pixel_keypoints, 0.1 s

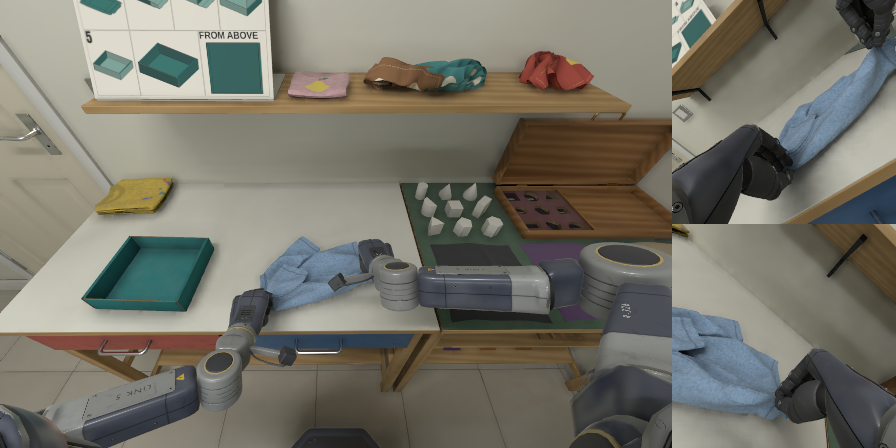R 73 112 681, -3 50 86, -11 -86 50, 0, tips 12 38 124, 18 48 125, 3 48 126, -13 47 122, -27 49 109. L -172 212 660, 0 33 94, 0 94 -33, 1, tips 15 -42 123, 21 -59 126, 3 -57 125, -13 -59 122, -28 -59 109. Base. Head 0 46. Camera 1445, 0 -70 -72

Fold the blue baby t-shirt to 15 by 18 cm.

Rt505522491i502488495m501493497r500500500l500500500 L417622500430637495431612505t501513501i499494499m501492500r500497499l501494500 B500500500 E500499
